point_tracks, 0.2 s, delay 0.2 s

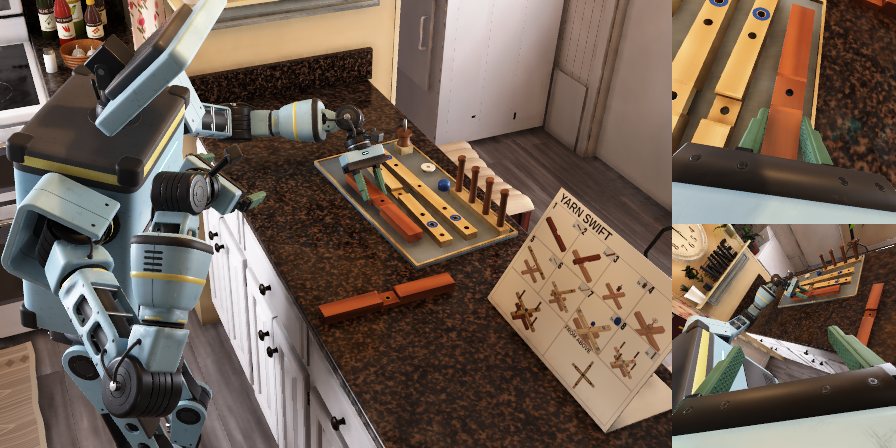R -187 -84 1498, 30 -17 94, 80 59 -15, 110. L 100 -78 2137, 31 95 -6, -88 26 -39, 40. Base. Camera 1209, 1 -82 -58
0: (203.2, 185.3, 1.385)
1: (205.3, 156.8, 1.507)
2: (260.5, 197.8, 1.488)
10: (359.2, 149.6, 2.144)
11: (363.5, 195.8, 2.126)
12: (383.2, 190.1, 2.149)
base: (0.000, 0.000, 0.000)

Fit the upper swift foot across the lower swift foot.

0: (203.0, 185.3, 1.385)
1: (205.1, 156.8, 1.507)
2: (260.4, 197.9, 1.488)
10: (360.4, 142.5, 2.089)
11: (366.5, 189.3, 2.072)
12: (383.5, 184.5, 2.091)
